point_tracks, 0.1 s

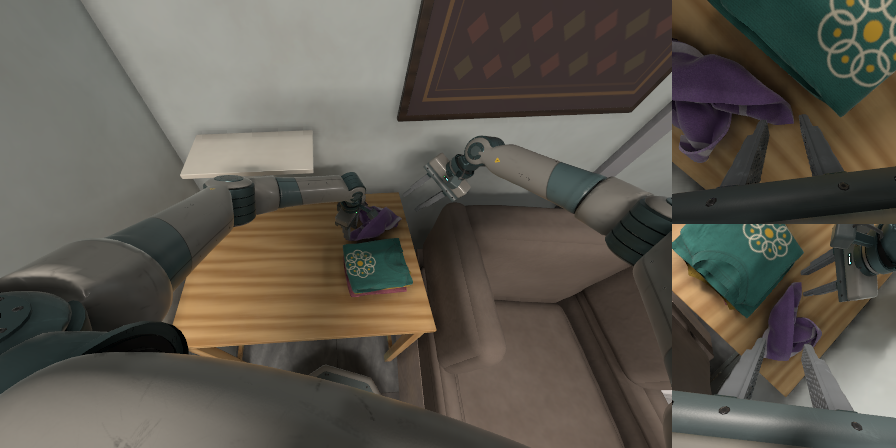R 252 -78 839, -43 38 82, -63 -78 3, 50. L 55 26 973, 4 52 86, -51 75 -43, 42. Base. Head 14 54. Camera 870, 0 -58 -81
0: (440.4, 180.0, 0.741)
1: (419.0, 207.4, 0.837)
2: (405.4, 190.8, 0.840)
10: (349.6, 212.5, 0.871)
11: (345.4, 236.3, 0.960)
12: (353.3, 223.9, 0.986)
base: (0.000, 0.000, 0.000)
head: (0.249, 0.948)

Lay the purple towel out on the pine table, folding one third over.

0: (440.5, 180.0, 0.741)
1: (419.0, 207.3, 0.837)
2: (405.5, 190.8, 0.840)
10: (349.5, 212.9, 0.873)
11: (345.3, 236.5, 0.962)
12: (353.2, 224.1, 0.989)
head: (0.251, 0.948)
